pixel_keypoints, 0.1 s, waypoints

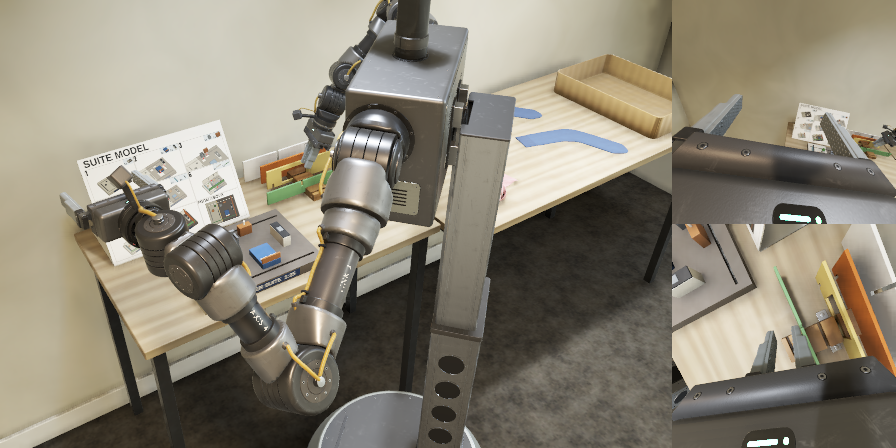R -88 -188 2063, -39 82 43, -36 -56 75, 22. L -376 -56 1099, -65 -40 65, 76 -33 56, 110. Base. Camera 2022, 1 -80 -60

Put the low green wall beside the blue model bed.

R491352524480409522474400520 L302491500305429500229467500 B500500500
